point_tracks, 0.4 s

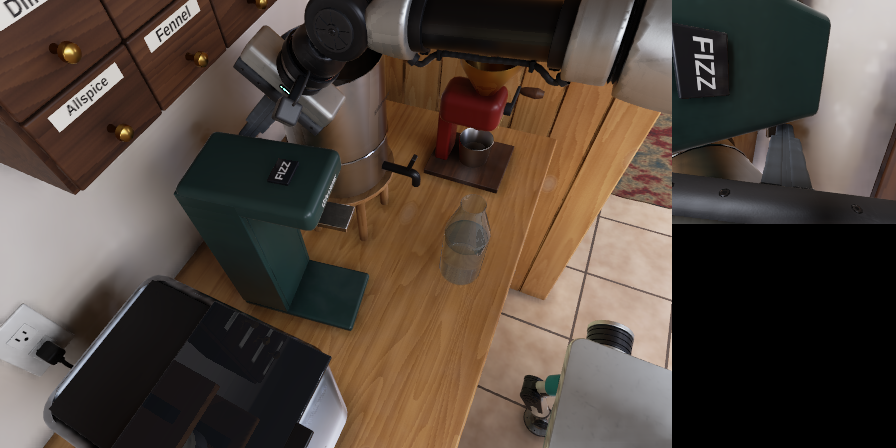R -128 -139 651, -52 25 81, -75 -59 -30, 0. Camera 759, -12 -58 -81
0: (283.1, 90.0, 0.553)
1: (254.4, 134.6, 0.654)
2: (243.6, 125.9, 0.648)

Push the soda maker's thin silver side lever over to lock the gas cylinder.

0: (285.7, 100.7, 0.566)
1: (257.1, 142.7, 0.667)
2: (246.5, 134.2, 0.661)
